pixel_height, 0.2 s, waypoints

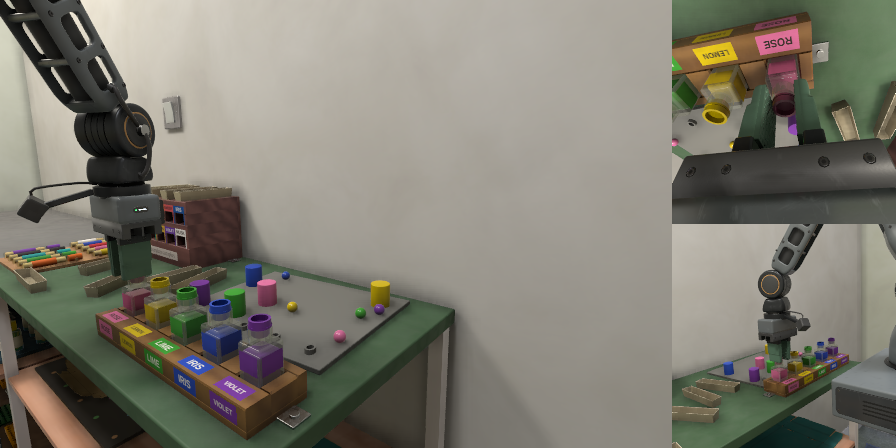R -292 153 524, 0 100 0, -78 0 62, 21. Base. Camera 250, 0 18 98, 100 1 0

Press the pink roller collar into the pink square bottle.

R131277081500501500479 B500500500
